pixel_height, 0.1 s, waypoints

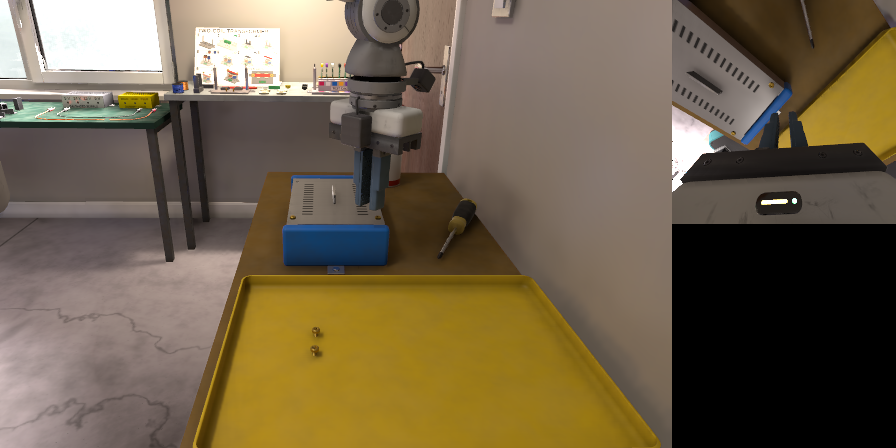R 48 225 580, -1 100 0, 73 0 -68, 13. Camera 332, 1 41 91, 100 -2 0

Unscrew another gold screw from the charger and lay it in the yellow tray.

R377197094500536499500
